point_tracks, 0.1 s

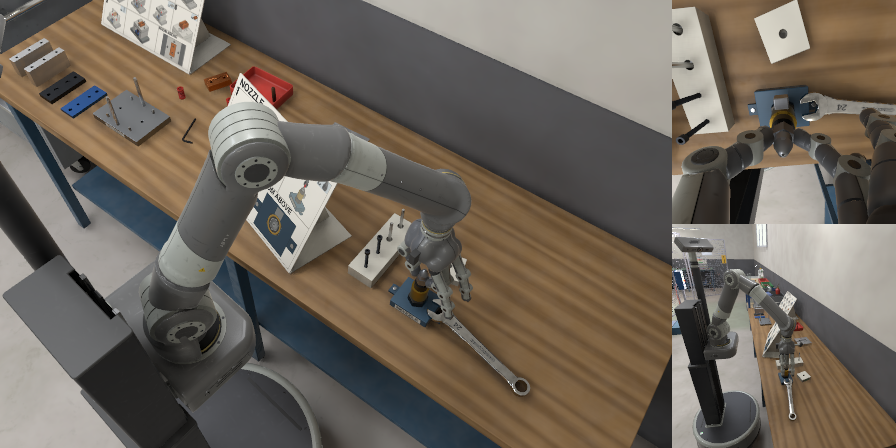R 193 113 1277, -1 58 81, 70 58 -41, 18, tips 0 -23 175, 30 95 176, 0 19 178, -30 95 176. Base. Camera 1237, 1 -58 -81
0: (430.6, 244.2, 1.180)
1: (416.3, 269.1, 1.285)
2: (429.7, 280.0, 1.269)
3: (0.000, -0.023, 0.175)
4: (0.030, 0.095, 0.176)
5: (0.000, 0.019, 0.178)
6: (-0.030, 0.095, 0.176)
base: (0.000, 0.000, 0.000)

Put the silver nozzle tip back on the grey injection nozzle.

0: (430.3, 244.1, 1.180)
1: (420.4, 270.1, 1.284)
2: (424.8, 279.0, 1.271)
3: (0.000, -0.012, 0.172)
5: (0.000, 0.001, 0.171)
6: (-0.030, 0.094, 0.176)
